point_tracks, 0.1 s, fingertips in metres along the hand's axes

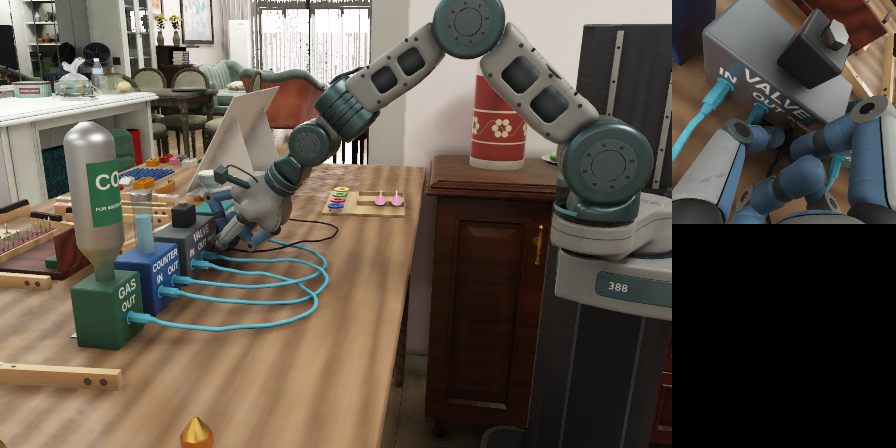R -197 37 1040, -63 64 43, 34 -28 90, 9, tips 0 -13 156, 21 0 125, 0 15 160, 24 0 98. Base. Camera 380, 0 -96 -29
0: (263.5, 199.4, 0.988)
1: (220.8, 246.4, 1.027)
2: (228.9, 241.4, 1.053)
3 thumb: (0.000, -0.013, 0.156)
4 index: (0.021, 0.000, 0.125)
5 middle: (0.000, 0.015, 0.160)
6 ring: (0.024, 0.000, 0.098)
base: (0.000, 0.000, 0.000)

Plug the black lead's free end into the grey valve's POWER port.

0: (262.5, 199.6, 0.988)
1: (217.4, 247.8, 1.020)
2: (229.9, 240.2, 1.060)
3 thumb: (0.000, -0.022, 0.156)
5 middle: (0.000, 0.021, 0.160)
